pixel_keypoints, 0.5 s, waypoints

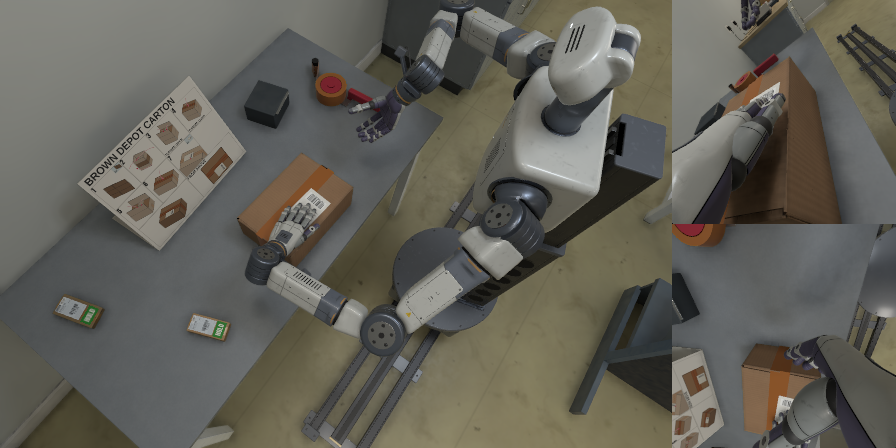R 58 -281 1177, -92 37 14, 24 24 94, 96, tips 15 -12 123, 21 105 124, 4 107 125, -13 107 122, -28 103 103. L -110 52 1223, 5 21 98, -39 90 -18, 30, tips 56 -104 74, 27 -144 97, 4 -153 102, -18 -145 98, -40 -123 85. Base. Camera 1227, 3 -40 -92

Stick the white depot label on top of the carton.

R563314502t500501500i500500500m500499500r500500500l500501500 L454513498458534498463515497t500500500i500501501m501500500r500500500l500500500 B500499500
